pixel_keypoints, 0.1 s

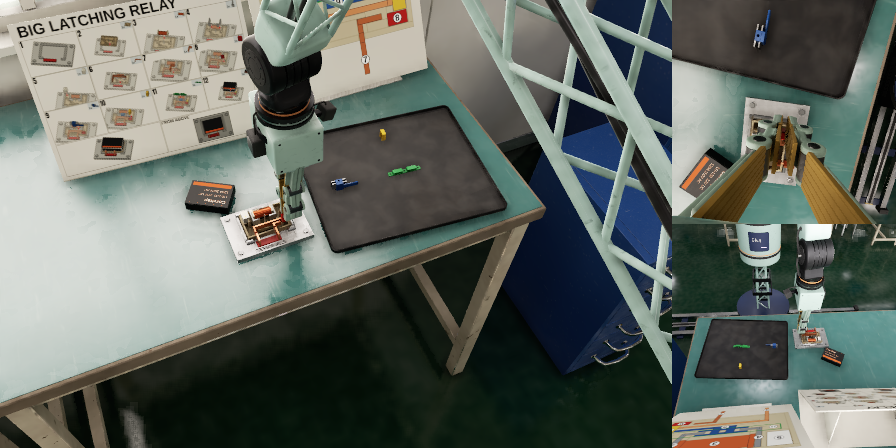R -82 -32 1151, -2 59 81, 40 74 -53, 6. Camera 975, 2 -59 -81

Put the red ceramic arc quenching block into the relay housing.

R452411504453470502457482505
